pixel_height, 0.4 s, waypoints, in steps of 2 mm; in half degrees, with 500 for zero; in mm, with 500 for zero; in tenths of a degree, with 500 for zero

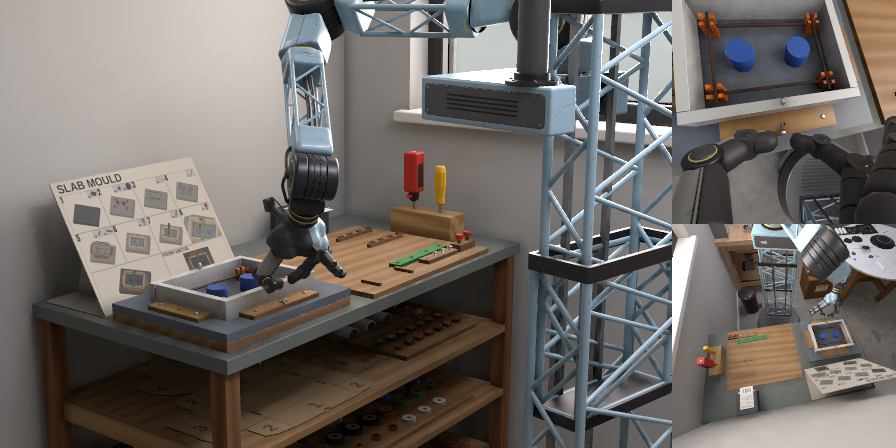R -104 590 2011, -22 86 47, 78 -14 62, 14, tips 0 -20 158, 30 125 156, 0 17 160, -30 119 162. Base. Camera 1543, 0 23 97, 100 1 0

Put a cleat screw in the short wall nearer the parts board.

R285301456500506500499t500500499i500500501m500500500r500506494 B500500500
